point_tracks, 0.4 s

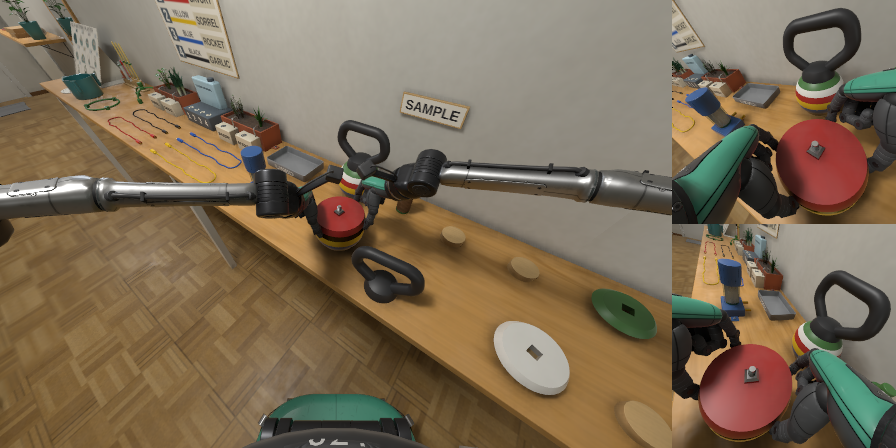R 58 -26 582, -32 70 64, -20 -71 68, 43, tips 8 7 124, 13 85 125, 6 45 63, -10 43 56, -22 42 51. L -43 -8 566, 33 60 73, 21 71 -68, 42, tips 9 -8 124, 12 -86 125, 6 -45 63, -10 -43 56, -22 -42 51. Base. Head 0 41. Camera 498, 0 -66 -75
0: (378.9, 173.2, 0.505)
1: (361.2, 221.6, 0.561)
2: (354.7, 204.7, 0.603)
3: (0.008, 0.007, 0.124)
4: (0.013, 0.085, 0.125)
5: (0.006, 0.045, 0.063)
6: (-0.010, 0.043, 0.056)
7: (-0.022, 0.042, 0.051)
10: (295.4, 184.6, 0.479)
11: (319.8, 228.7, 0.545)
12: (315.8, 211.2, 0.587)
13: (0.009, -0.008, 0.124)
14: (0.012, -0.086, 0.125)
15: (0.006, -0.045, 0.063)
16: (-0.010, -0.043, 0.056)
17: (-0.022, -0.042, 0.051)
base: (0.000, 0.000, 0.000)
head: (0.001, 0.722)

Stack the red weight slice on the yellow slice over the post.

0: (379.3, 175.6, 0.508)
1: (360.6, 221.2, 0.569)
2: (355.5, 208.4, 0.601)
3: (0.017, 0.018, 0.125)
4: (0.016, 0.077, 0.125)
6: (-0.010, 0.043, 0.055)
10: (294.6, 187.3, 0.481)
11: (318.8, 228.6, 0.553)
12: (316.0, 215.3, 0.584)
13: (0.016, -0.017, 0.124)
14: (0.016, -0.076, 0.125)
